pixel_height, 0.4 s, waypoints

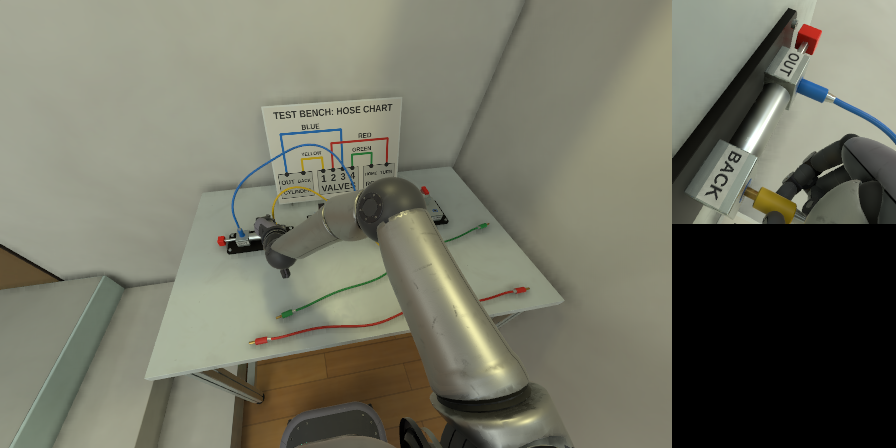R -179 522 471, 21 49 84, -96 -8 28, 2, tips 14 27 90, 15 47 92, 5 37 53, -9 36 47. Base. Camera 581, 0 74 67, 100 0 0

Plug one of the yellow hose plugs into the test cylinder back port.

R277227039500500504498t504522486i505479483m500500500r500500500 B500500500
